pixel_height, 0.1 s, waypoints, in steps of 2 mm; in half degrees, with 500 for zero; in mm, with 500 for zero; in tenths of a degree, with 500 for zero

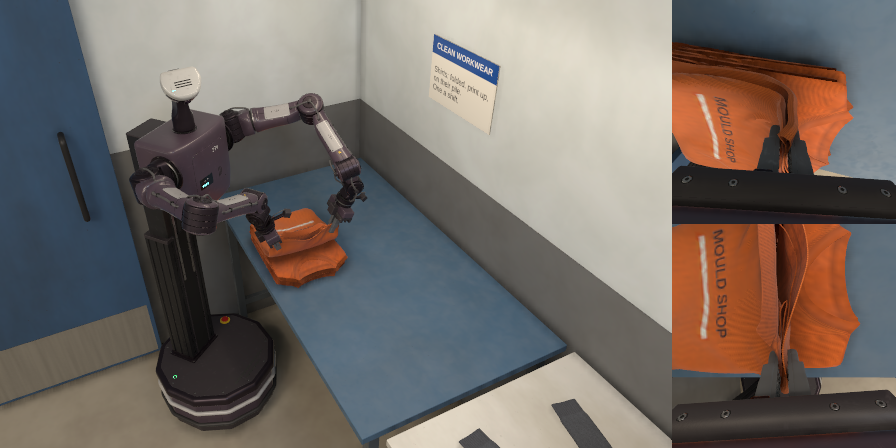R -230 1291 1665, 21 92 35, 44 23 -87, 8. L -36 1291 1766, -38 92 0, 45 18 -87, 8. Base. Camera 2237, -1 58 81, 100 1 0

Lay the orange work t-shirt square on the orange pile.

R278250465505500503496 L332233464508500504497 B500500500
